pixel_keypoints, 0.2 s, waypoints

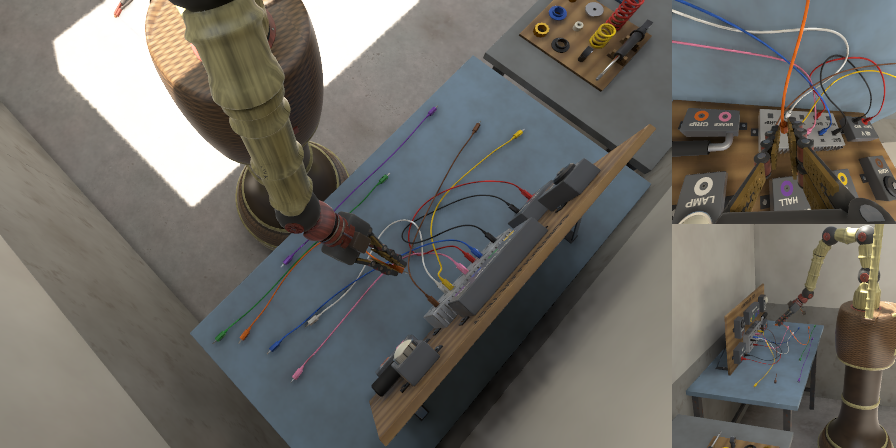R 124 91 876, 70 42 58, 42 -90 14, 12. Base. Camera 1046, -4 -27 -96

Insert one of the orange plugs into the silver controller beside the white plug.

R526539539554586533559575531 B500500500
